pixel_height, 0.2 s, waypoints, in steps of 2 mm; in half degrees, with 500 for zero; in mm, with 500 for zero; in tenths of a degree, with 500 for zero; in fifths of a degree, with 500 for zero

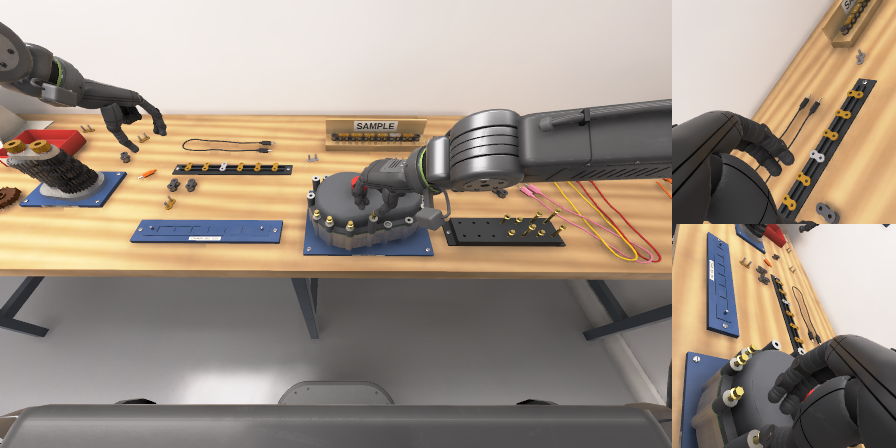R 63 331 287, -7 99 10, -79 -12 60, 16, tips 12 25 104, 20 54 105, 5 54 105, -8 34 53, -18 32 47. L -360 279 416, 1 100 0, -39 0 -92, 46, tips 13 -10 104, 20 -69 105, 5 -68 105, -8 -34 55, -18 -33 50. Base. Head 0 53. Camera 1350, 0 80 60, 100 0 0

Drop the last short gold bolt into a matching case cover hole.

R406199513499499501501t500500500i500501500m500500500r500500502l501499501 L145137536500500500501t500500500i500500500m500500500r500500500l500500500
